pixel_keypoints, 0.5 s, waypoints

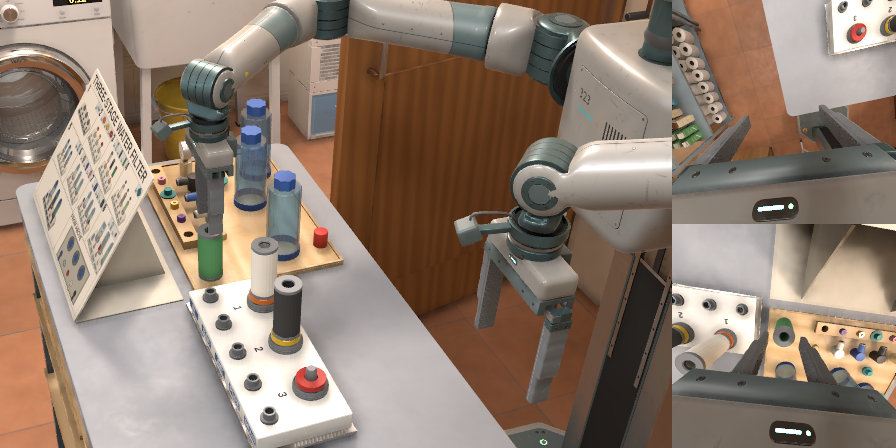R -222 -13 1713, -6 82 57, -39 -54 74, 57. L 217 161 1207, -6 82 57, -34 -55 76, 128. Base. Camera 1110, 6 -82 -57

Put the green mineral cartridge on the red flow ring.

R374437517 L689578500646636500702753500 B500500500
